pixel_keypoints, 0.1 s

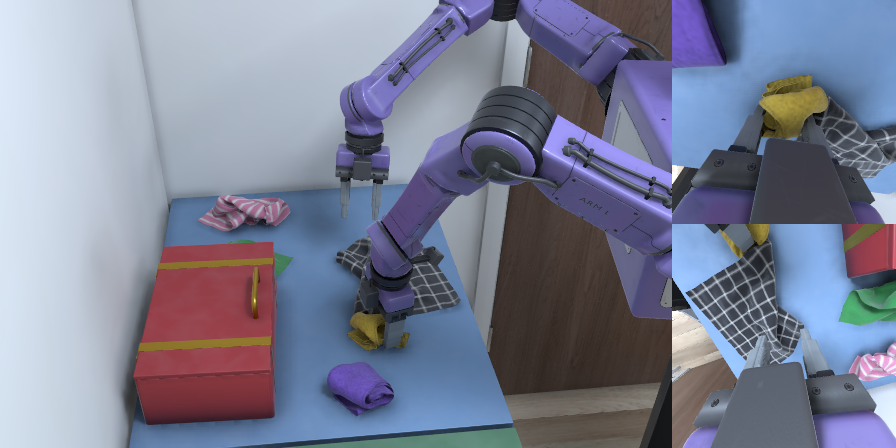R 45 -25 1356, -4 91 42, -100 -6 4, 46. L 85 180 1264, -3 75 66, -35 -63 70, 53. Base. Camera 890, -2 -82 -57

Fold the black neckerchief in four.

R526388500 L559580501545631499561674502 B500500500
